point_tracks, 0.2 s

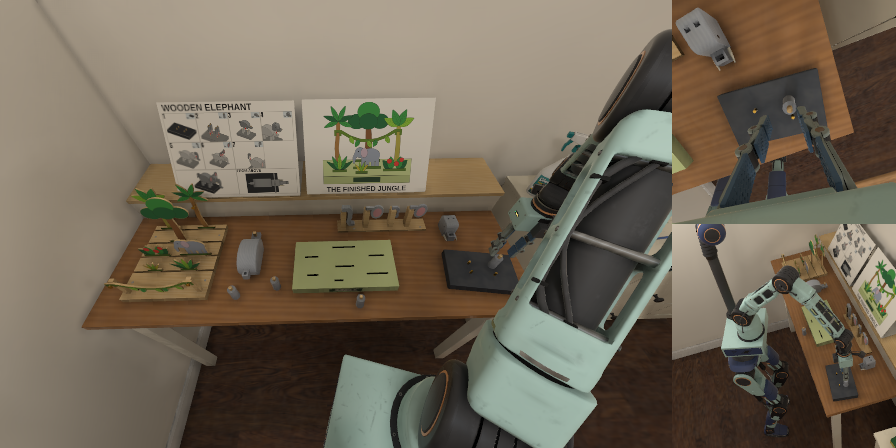R 482 73 734, 0 61 79, 99 8 -6, 41. Base. Camera 745, 0 -63 -78
0: (528.7, 222.8, 0.639)
1: (492.4, 247.6, 0.736)
2: (514.6, 249.6, 0.732)
base: (0.000, 0.000, 0.000)

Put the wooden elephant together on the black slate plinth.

0: (513.4, 224.1, 0.625)
1: (476.5, 249.3, 0.721)
2: (503.1, 251.6, 0.717)
